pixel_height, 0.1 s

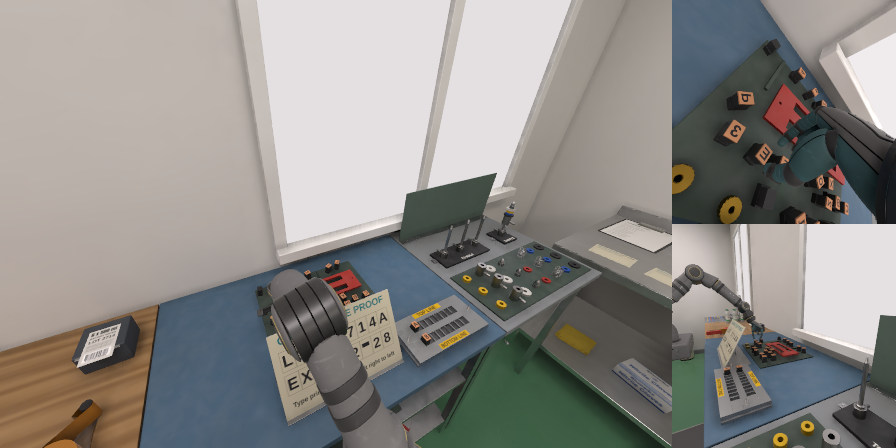R -132 671 537, 20 97 -12, -21 16 96, 17, tips 13 19 104, 13 59 106, 5 37 62. Base. Head -26 31. Camera 742, 0 52 85, 100 0 0

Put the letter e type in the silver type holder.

R295314067500500500499t500499500i500499500m500500500 B500500500
